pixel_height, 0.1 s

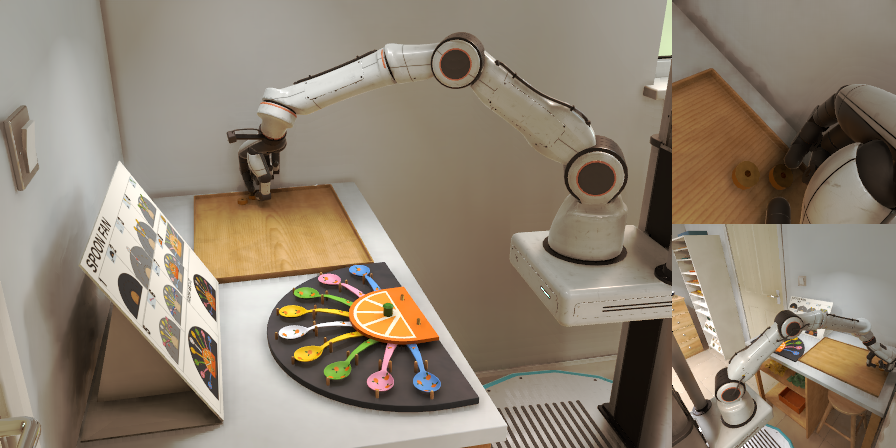R -216 615 1626, -1 100 1, -45 -1 89, 19, tips 24 38 154, 24 96 157, 8 61 105, -14 57 94, -30 55 84. Base. Camera 627, -1 39 92, 100 2 0

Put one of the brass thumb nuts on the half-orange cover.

R256197012500500500499t500500500i500500500m500500500r500500500l501500500 B500500500
